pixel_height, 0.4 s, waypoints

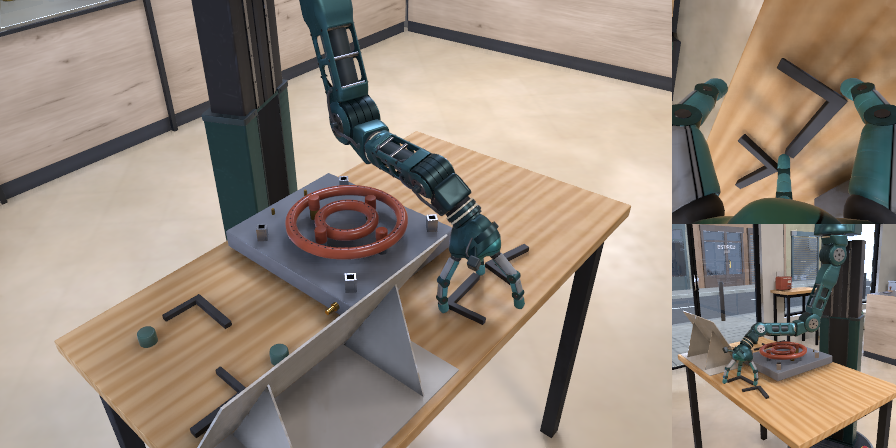R 235 786 886, 16 98 -14, -75 21 63, 138, tips 0 -77 152, 67 39 152, -67 39 152. Base. Camera 809, -3 57 82, 100 5 0

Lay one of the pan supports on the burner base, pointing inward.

R480290023500500500468t500523504i481489504m519489504 B500500500
